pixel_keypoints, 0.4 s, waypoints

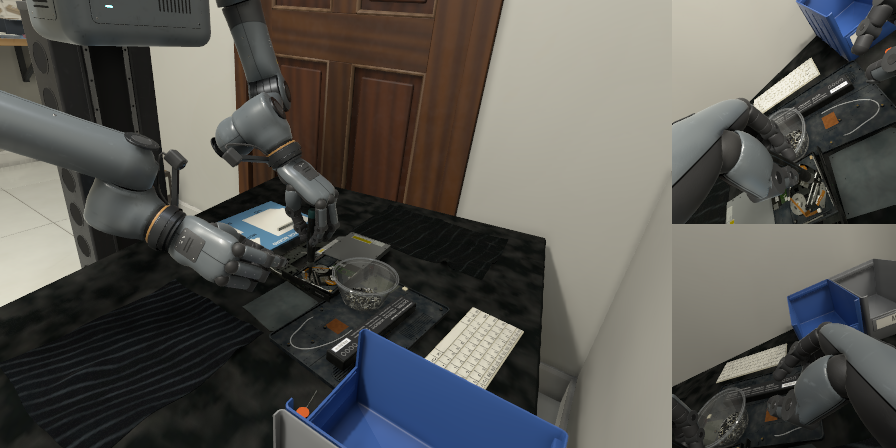R -97 54 601, 69 28 67, 55 40 -73, 8, tips 17 29 123, 25 64 125, 6 44 75, -13 40 67. L -46 22 731, -2 88 48, -88 -24 41, 7, tips 16 -34 123, 24 -57 124, 6 -59 124, -14 -43 56. Base. Camera 960, 7 -90 -44

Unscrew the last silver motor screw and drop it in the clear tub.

R361522500431547497437558503t499500500i500500500m500500500r500500500 L476420488469512485480512504t505465483i499518492m500521488r500500500 B500500500
